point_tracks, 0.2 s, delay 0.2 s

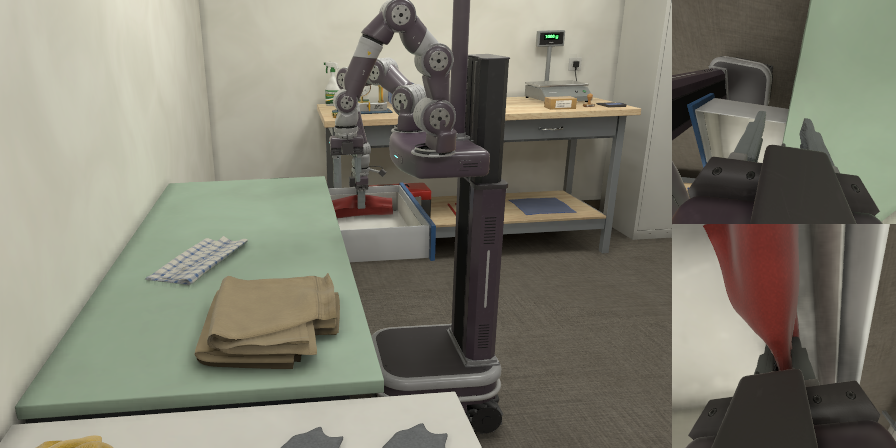R 101 -80 2402, 2 94 33, -10 -32 94, 23. L 34 -138 1765, 3 95 32, -100 5 -5, 51. Base. Camera 759, -2 -95 -32
0: (359.7, 174.4, 2.363)
1: (360.6, 204.9, 2.382)
2: (359.2, 201.7, 2.422)
10: (345.3, 136.4, 1.727)
11: (334.6, 177.1, 1.763)
12: (358.3, 176.0, 1.767)
base: (0.000, 0.000, 0.000)

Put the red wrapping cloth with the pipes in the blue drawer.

0: (359.6, 175.2, 2.362)
1: (360.3, 205.3, 2.386)
2: (359.2, 202.8, 2.417)
10: (345.4, 136.4, 1.727)
11: (334.7, 177.1, 1.763)
12: (358.4, 176.0, 1.766)
